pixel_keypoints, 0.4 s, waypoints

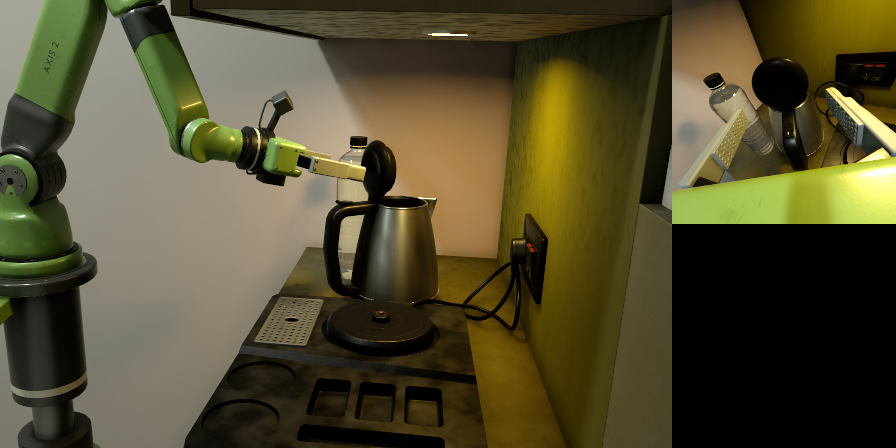R 4 -91 997, 85 12 51, 47 25 -85, 104. Camera 411, 2 -97 -26

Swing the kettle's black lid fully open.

R415366492462410493495430491
